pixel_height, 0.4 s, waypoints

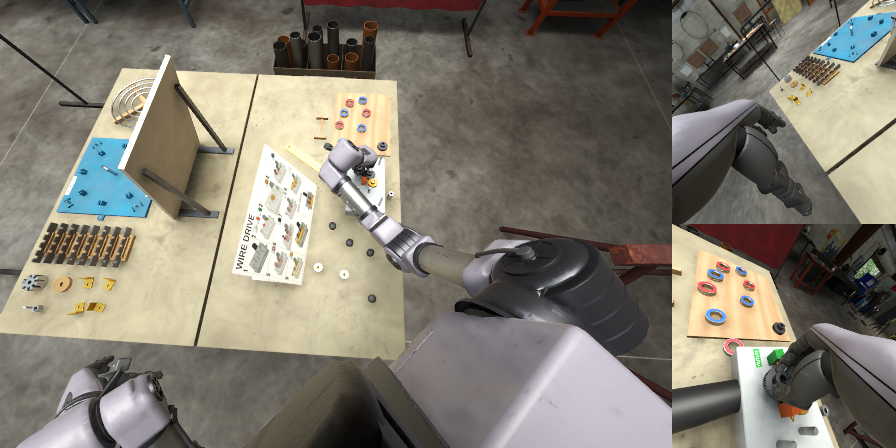R 87 736 473, 0 100 0, 69 0 72, 15, tips 15 32 124, 22 61 126, 5 62 124, -12 43 56, -28 40 51. L -441 554 -147, 0 100 0, 99 0 -17, 96, tips 15 12 123, 26 -105 124, 5 -106 125, -16 -106 122, -40 -102 103. Base. Camera 842, 0 95 32, 100 0 0

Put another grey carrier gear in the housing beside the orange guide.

R357169082500500500485t503517494i499487495m500494497r500499501l500499501 L129369287500500500500 B500500500
